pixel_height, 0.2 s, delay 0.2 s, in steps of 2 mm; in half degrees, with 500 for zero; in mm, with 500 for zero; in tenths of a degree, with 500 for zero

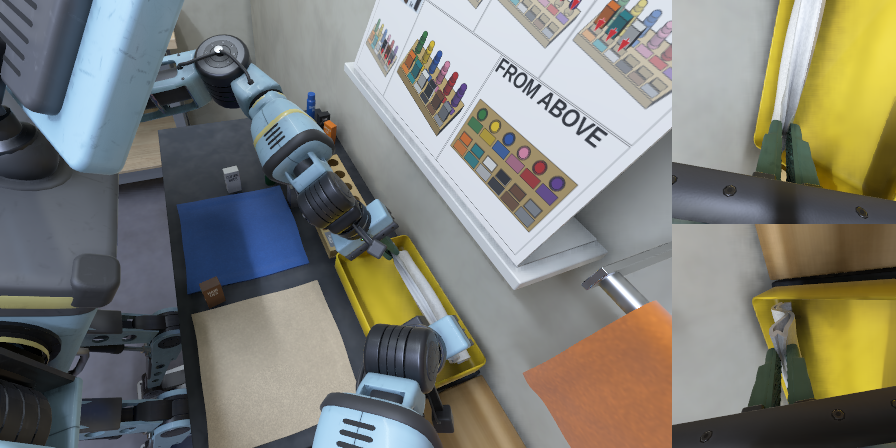R 230 553 215, 57 74 36, -70 66 -26, 8. L 158 556 402, 66 74 8, -70 66 -26, 7. Base. Camera 1440, 7 77 64, 100 -9 0

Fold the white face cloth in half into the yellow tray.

R436347438499500502499 L383255436499500503498 B500500500
